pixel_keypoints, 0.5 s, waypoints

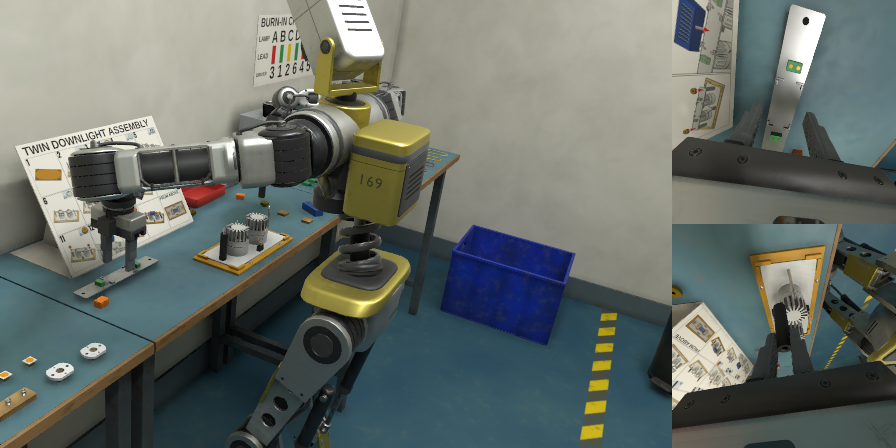R -187 -126 1650, -27 96 -7, 94 24 -24, 17. L -473 80 1385, -13 91 39, 90 28 -35, 52. Base. Camera 713, 13 -91 -38

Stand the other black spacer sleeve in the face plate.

R447365497432430495439433498 L283478500295560501272547499 B500500500
